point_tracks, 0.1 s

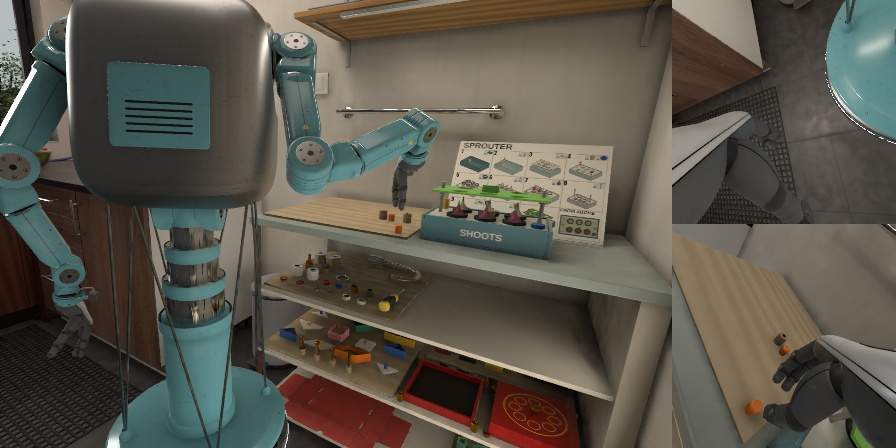R 173 -55 946, -4 97 23, 4 -23 97, 27, tips 15 25 124, 24 68 125, 7 68 125. L -700 334 913, -15 93 -35, 11 -33 -94, 96, tips 15 12 123, 21 -106 124, 4 -106 125. Base. Camera 1007, 4 -97 -23
0: (402.8, 157.4, 0.919)
1: (400.3, 204.1, 0.923)
2: (398.0, 201.2, 0.969)
3: (0.015, 0.025, 0.124)
4: (0.024, 0.068, 0.125)
5: (0.007, 0.068, 0.125)
10: (84.5, 305.0, 0.955)
11: (51.6, 351.7, 0.859)
12: (78.9, 351.2, 0.968)
13: (0.015, 0.012, 0.123)
14: (0.021, -0.106, 0.124)
15: (0.004, -0.106, 0.125)
base: (0.000, 0.000, 0.000)

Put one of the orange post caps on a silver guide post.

0: (403.0, 164.8, 0.923)
1: (400.5, 211.3, 0.927)
2: (398.1, 208.0, 0.973)
10: (84.5, 305.1, 0.955)
11: (51.5, 351.7, 0.859)
12: (78.9, 351.3, 0.967)
